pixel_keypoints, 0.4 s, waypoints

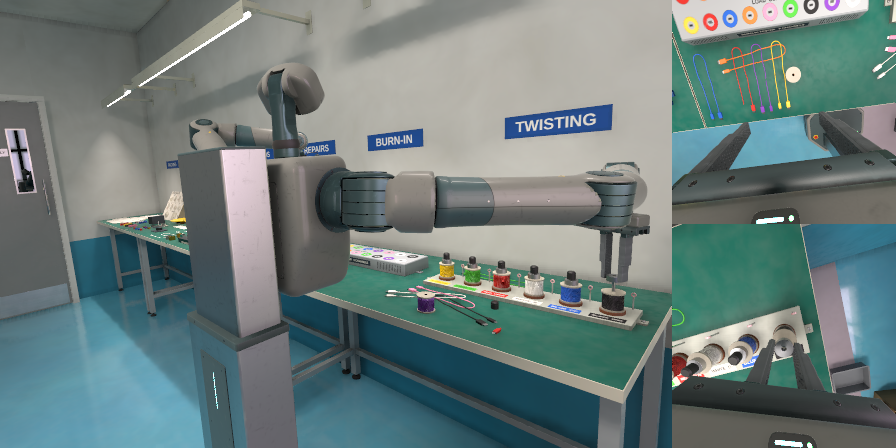R 732 134 1015, 7 98 16, 31 14 -94, 33. L -128 -58 1510, 6 99 16, 68 7 -73, 128. Base. Camera 456, -6 -99 -16

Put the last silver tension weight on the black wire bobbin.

R777523504771588489778590520 L464430500478478500455475500 B500500500
